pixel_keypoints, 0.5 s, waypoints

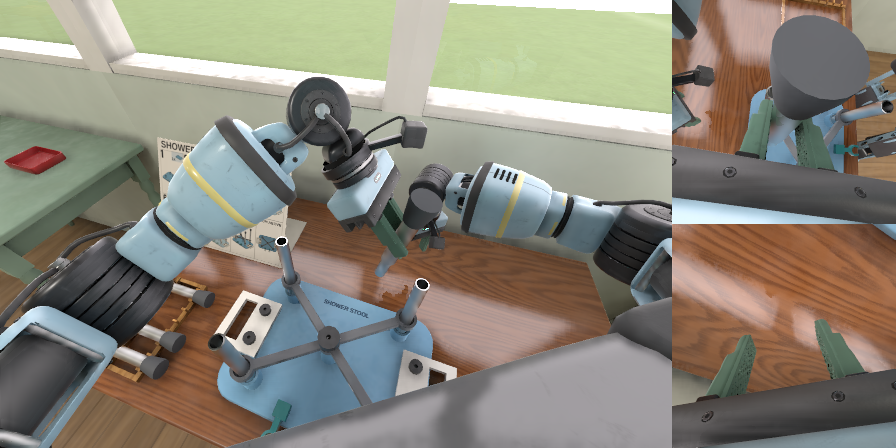R 193 66 675, 2 67 74, -94 26 -21, 60. L 95 25 384, 57 73 38, -44 66 -61, 24. Base. Camera 652, 0 -67 -74

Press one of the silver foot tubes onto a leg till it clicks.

R584488500 L563420488615523465618508428 B500500500
